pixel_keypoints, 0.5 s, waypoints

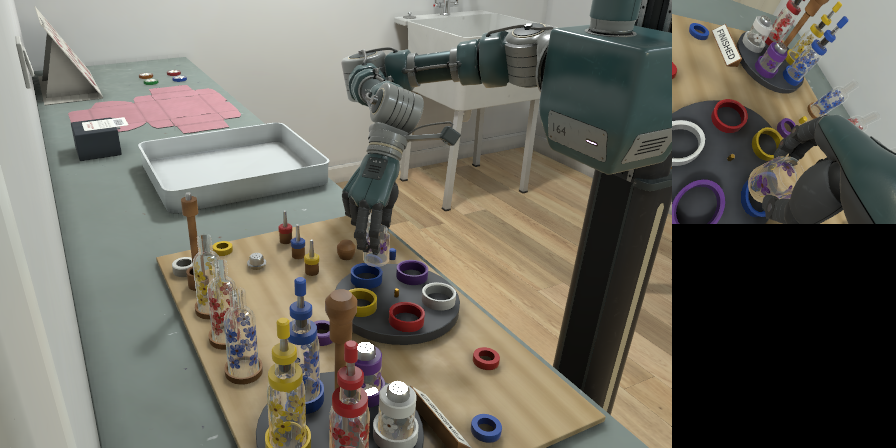R 68 25 1028, 0 89 46, -44 42 -80, 37, tips 16 19 124, 24 71 125, 6 71 125, -10 41 57, -22 41 52. Base. Camera 621, 0 -88 -47

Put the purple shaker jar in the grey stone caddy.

R582426525581512519575530529t501517497i499492498m500492497r499502499l500500500 B500499500
